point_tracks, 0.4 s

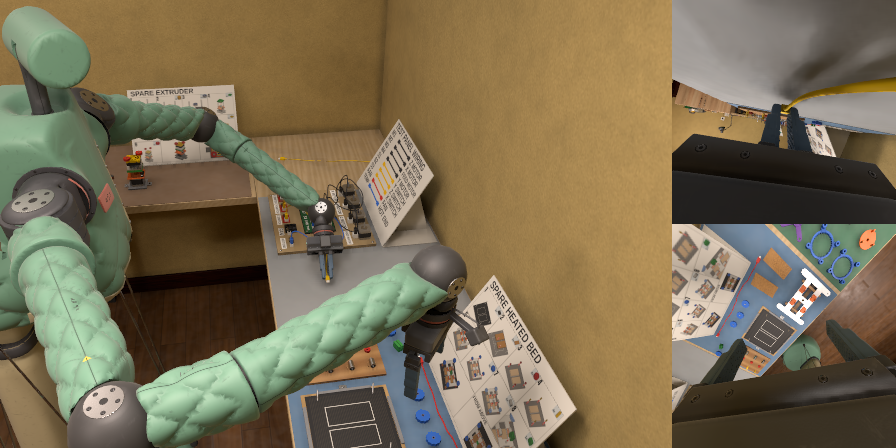R 153 248 1085, -2 82 57, -49 49 -72, 110. L -26 156 1933, 9 94 -34, 99 -6 11, 11. Base. Camera 1246, 2 -83 -56
0: (431.1, 314.9, 1.017)
1: (437.8, 343.1, 1.132)
2: (408.6, 392.3, 1.038)
10: (323.0, 237.0, 1.974)
11: (331.3, 273.5, 1.935)
12: (321.4, 274.2, 1.932)
base: (0.000, 0.000, 0.000)

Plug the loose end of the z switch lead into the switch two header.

0: (430.5, 314.4, 1.017)
1: (437.3, 342.6, 1.131)
2: (408.1, 391.8, 1.037)
10: (327.8, 201.5, 1.948)
11: (327.8, 240.2, 1.934)
12: (321.4, 239.7, 1.936)
